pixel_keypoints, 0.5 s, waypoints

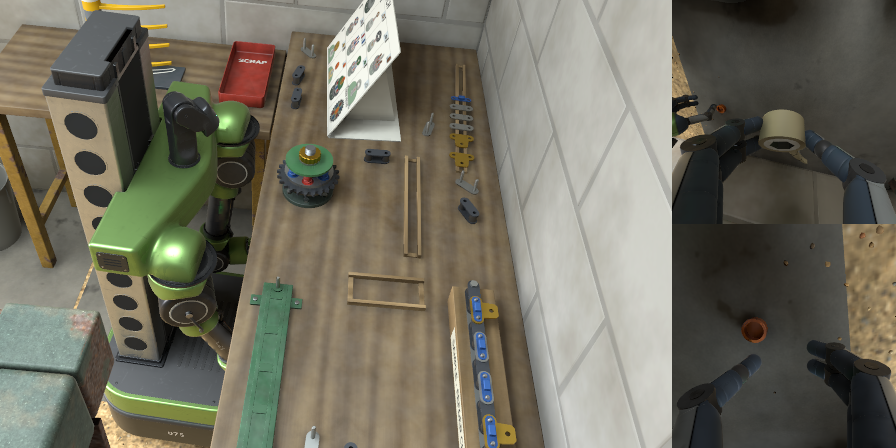R 72 517 2066, -8 69 72, -20 69 -69, 49, tips 0 -34 146, 12 33 146, -12 33 147. L -6 157 2132, 12 80 59, 3 -59 80, 40, tips 0 28 145, 12 -30 146, -12 -29 146. Base. Camera 1894, 8 -69 -72

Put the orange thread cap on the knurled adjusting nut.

R528711503527729501522752505t500506499i500496500m500496500 L493527500497564497497577503t500477493i500516496m500524492 B500500500
